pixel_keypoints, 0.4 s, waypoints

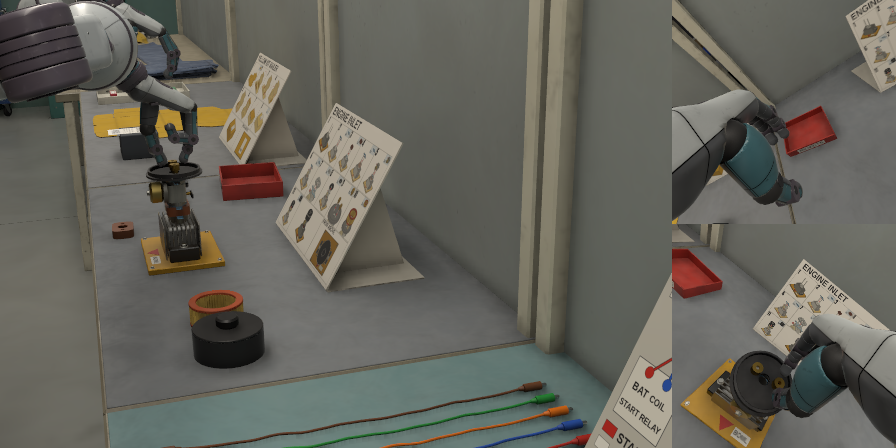R -321 -135 1745, 2 94 33, 90 -16 41, 10, tips 22 37 153, 23 80 155, 9 55 88. L -451 -366 2143, 3 95 32, -95 12 -29, 70, tips 21 -13 153, 34 -103 155, 9 -103 154. Base. Camera 628, -3 -95 -31

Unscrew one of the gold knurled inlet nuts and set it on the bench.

R331302501330392507343393493t499499501i500500500m499501504 L309197501294275500334271501t500500500i500500500m500500500 B500500500
